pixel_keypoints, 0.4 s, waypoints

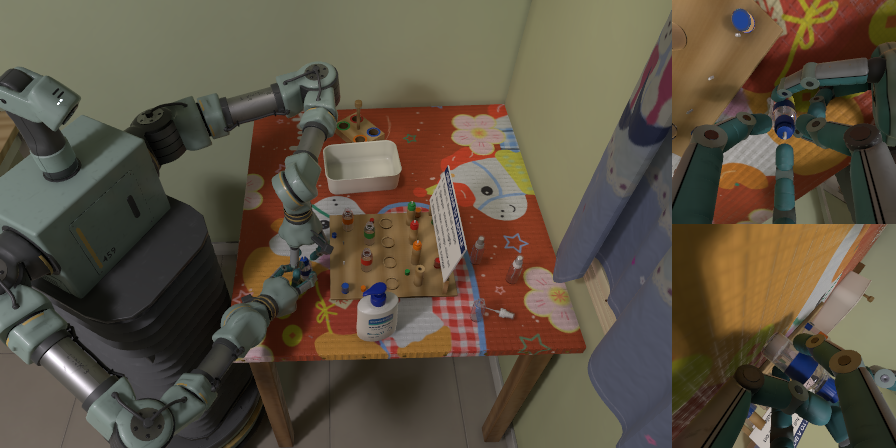R -78 125 1297, 47 -36 81, 16 -87 -48, 29, tips 0 28 102, 19 7 151, -18 6 151. L -74 76 1255, 3 64 77, -31 74 -60, 26, tips 0 21 147, 18 -11 147, -19 -10 147. Base. Camera 1102, -3 -64 -77

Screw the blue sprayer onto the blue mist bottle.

R439612501466586498468568504t500500500i481493492m518494492 L463498500473555503462540497t500499500i500500500m500500500 B500500500
